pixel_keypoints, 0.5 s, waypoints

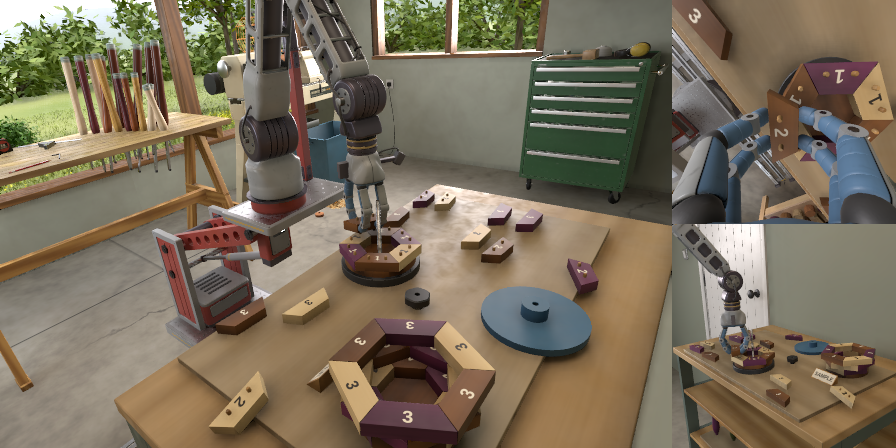R 64 -9 889, 8 90 44, 35 38 -85, 28, tips 18 -22 147, 18 22 146, -18 22 146, -18 -22 146. Base. Camera 472, -8 -90 -43

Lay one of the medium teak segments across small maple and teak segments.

R526417504526493497533502511t500503499i500496499m500496499r500504499 B500500500
